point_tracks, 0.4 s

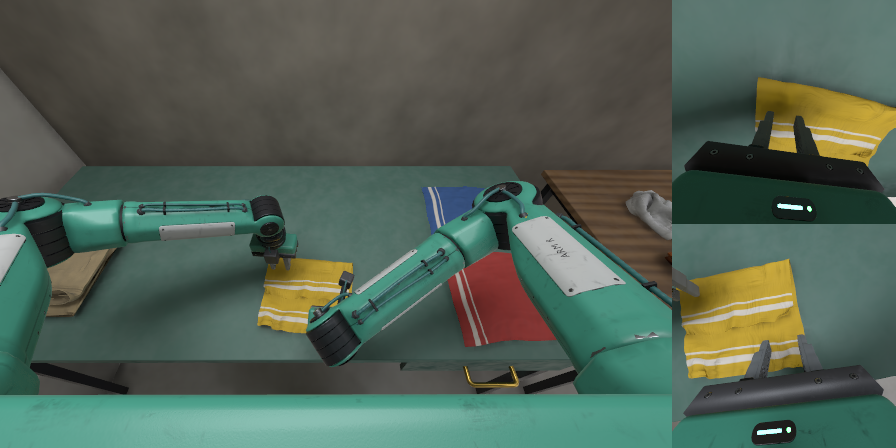R 4 213 654, 4 13 99, 100 7 -5, 40. L -156 115 760, 0 64 77, 100 5 -4, 30. Base. Head 0 50. Camera 1505, 0 -64 -77
0: (334.4, 322.3, 0.535)
1: (324.2, 309.7, 0.655)
2: (348.8, 311.8, 0.653)
10: (272.0, 238.5, 0.668)
11: (288.4, 264.4, 0.759)
12: (270.8, 263.3, 0.761)
base: (0.000, 0.000, 0.000)
head: (-0.001, 0.873)

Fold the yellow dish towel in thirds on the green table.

0: (333.3, 349.9, 0.523)
1: (323.7, 322.1, 0.644)
2: (348.7, 324.3, 0.641)
10: (274.1, 242.6, 0.688)
11: (289.8, 267.2, 0.780)
12: (272.6, 266.1, 0.782)
head: (-0.001, 0.875)
